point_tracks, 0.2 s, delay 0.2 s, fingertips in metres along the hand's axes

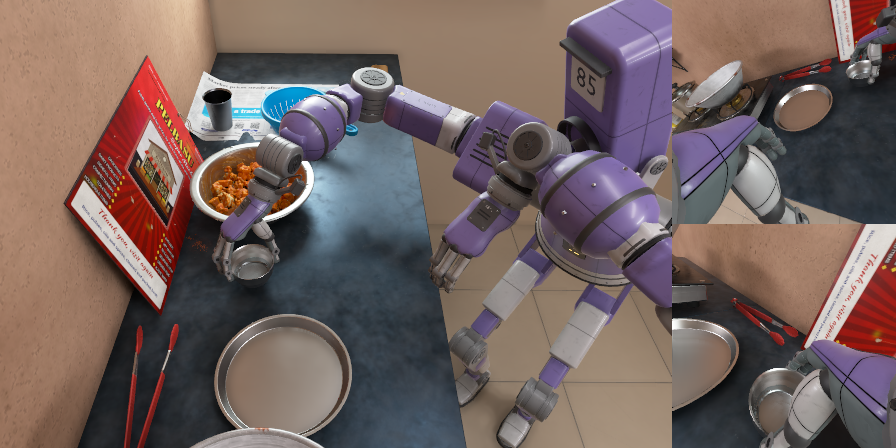R -164 81 969, 15 88 46, -89 32 -32, 79, tips 14 0 124, 21 95 125, 4 94 126, -13 88 122. L 199 61 814, 2 63 78, 77 -50 39, 78, tips 15 0 124, 21 -92 126, 4 -93 125, -12 -94 122. Camera 1652, 1 -69 -72
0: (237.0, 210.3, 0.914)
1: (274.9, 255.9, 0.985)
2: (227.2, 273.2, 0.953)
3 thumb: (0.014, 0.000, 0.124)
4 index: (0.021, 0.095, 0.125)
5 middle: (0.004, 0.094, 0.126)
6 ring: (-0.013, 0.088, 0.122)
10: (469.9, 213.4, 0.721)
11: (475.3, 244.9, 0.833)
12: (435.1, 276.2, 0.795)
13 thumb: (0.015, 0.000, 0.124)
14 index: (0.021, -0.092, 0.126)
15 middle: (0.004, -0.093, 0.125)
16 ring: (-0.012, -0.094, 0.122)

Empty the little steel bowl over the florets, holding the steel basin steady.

0: (231.2, 177.7, 0.875)
1: (267.6, 228.9, 0.944)
2: (225.2, 243.4, 0.917)
3 thumb: (0.015, 0.017, 0.125)
4 index: (0.020, 0.083, 0.126)
5 middle: (0.004, 0.090, 0.126)
6 ring: (-0.013, 0.087, 0.122)
10: (428.0, 189.8, 0.746)
11: (421.2, 232.5, 0.850)
12: (390.8, 241.5, 0.827)
13 thumb: (0.015, -0.020, 0.124)
14 index: (0.021, -0.073, 0.126)
15 middle: (0.004, -0.074, 0.125)
16 ring: (-0.012, -0.074, 0.122)
